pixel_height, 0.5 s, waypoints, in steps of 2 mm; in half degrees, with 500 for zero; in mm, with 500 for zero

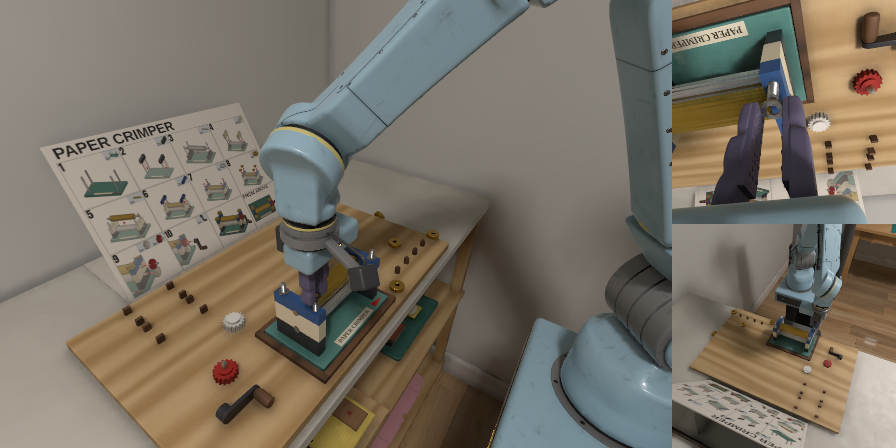R -26 327 358, 0 100 0, -59 0 -81, 15. Camera 1277, 1 52 85, 100 -2 0

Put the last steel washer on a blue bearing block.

R311304464500500501486
